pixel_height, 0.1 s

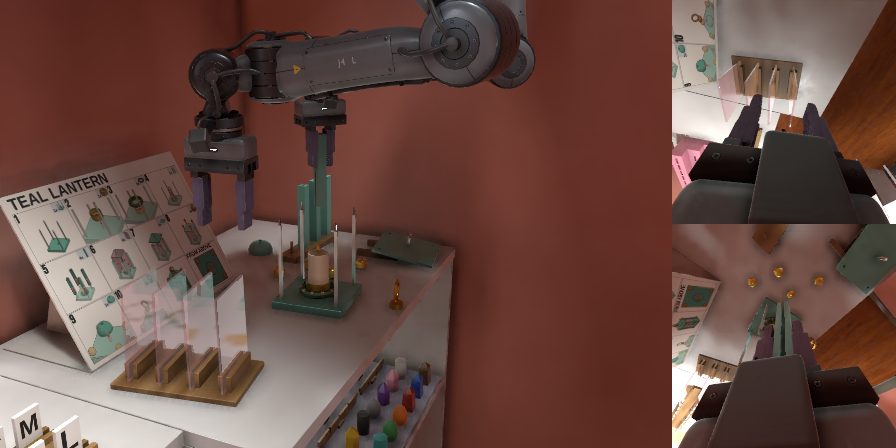R -32 268 1304, 0 100 1, 91 0 42, 23. L -164 277 921, 0 100 0, 95 0 -32, 56. Base. Camera 522, 0 30 96, 100 0 0

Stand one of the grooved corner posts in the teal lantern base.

R331155270499461499487 L223217245500500500500 B500500500
